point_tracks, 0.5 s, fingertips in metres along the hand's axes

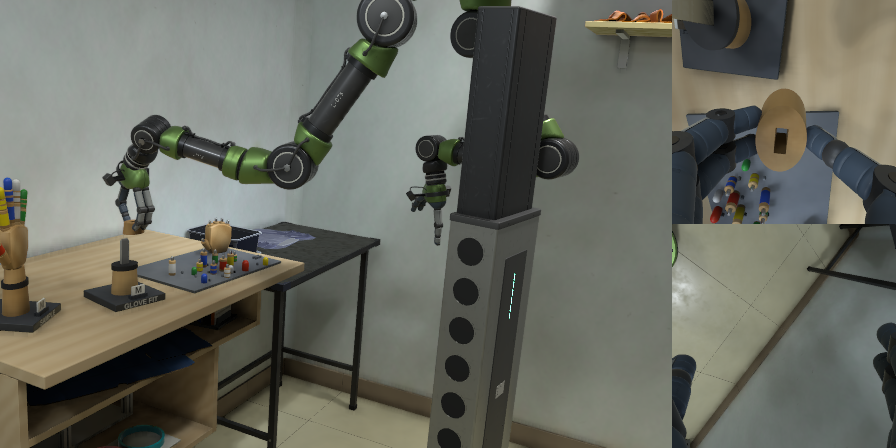R 270 -2 1990, -10 73 67, -31 -66 68, 126, tips 0 -75 146, 12 74 147, -12 74 147. L -499 -4 1654, -6 97 22, -79 -18 59, 28, tips 0 22 144, 12 -23 146, -12 -23 147. Base. Camera 552, 7 -97 -22
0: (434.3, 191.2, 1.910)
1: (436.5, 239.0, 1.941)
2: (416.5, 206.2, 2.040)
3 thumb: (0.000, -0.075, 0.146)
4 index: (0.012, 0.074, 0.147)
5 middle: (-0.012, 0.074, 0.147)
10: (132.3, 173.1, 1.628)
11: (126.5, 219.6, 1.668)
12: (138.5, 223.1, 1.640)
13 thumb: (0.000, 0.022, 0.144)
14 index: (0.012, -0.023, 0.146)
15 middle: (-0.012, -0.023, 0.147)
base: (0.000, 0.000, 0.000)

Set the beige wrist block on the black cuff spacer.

10: (122.3, 165.5, 1.520)
11: (119.2, 216.3, 1.555)
12: (127.4, 218.6, 1.535)
13 thumb: (0.000, 0.007, 0.139)
14 index: (0.012, -0.009, 0.142)
15 middle: (-0.012, -0.010, 0.142)
